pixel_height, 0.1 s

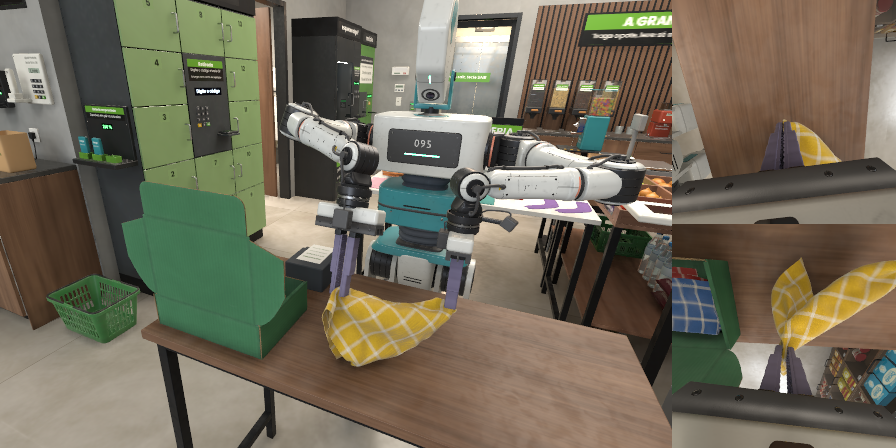R 15 383 624, -13 95 -30, 88 -3 -48, 10. L 260 440 674, -2 100 -6, -35 -7 -93, 2. Base. Camera 558, 1 36 93, 100 -2 0

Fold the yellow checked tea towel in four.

R341277201499511496495 L459292149497498501501 B500500500
